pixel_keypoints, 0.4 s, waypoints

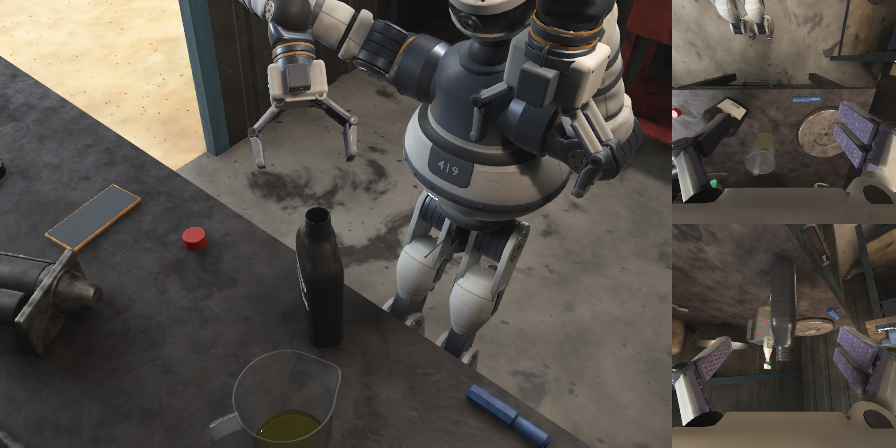R -43 -89 921, 12 99 -10, 99 -11 10, 120. L 217 -70 704, 1 71 70, 75 46 -47, 120. Camera 793, -1 -71 -70

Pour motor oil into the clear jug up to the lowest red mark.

R461289498423413500517400500 L716265500
